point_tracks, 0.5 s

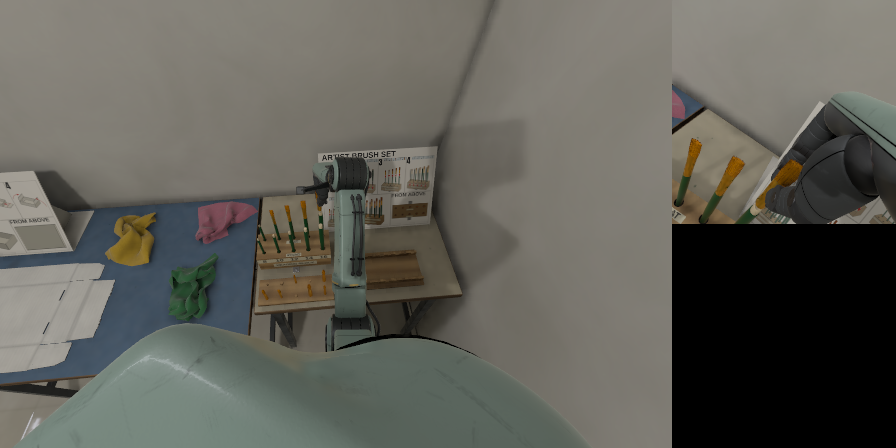R -47 -77 839, -15 55 82, -18 -83 53, 0, tips 19 44 149, 22 66 151, 8 53 79, -13 50 70. Base. Head 40 54. Camera 1677, 0 -58 -81
0: (323.5, 168.3, 0.741)
1: (319.5, 199.8, 0.834)
2: (318.4, 194.5, 0.845)
3: (0.019, 0.044, 0.149)
4: (0.022, 0.066, 0.151)
5: (0.008, 0.053, 0.079)
6: (-0.013, 0.050, 0.070)
base: (0.000, 0.000, 0.000)
head: (0.692, 0.951)

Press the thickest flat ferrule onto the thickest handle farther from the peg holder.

0: (323.9, 169.7, 0.745)
1: (319.9, 200.5, 0.839)
2: (318.9, 195.2, 0.850)
3: (0.022, 0.051, 0.147)
4: (0.023, 0.060, 0.149)
5: (0.008, 0.054, 0.079)
head: (0.690, 0.951)
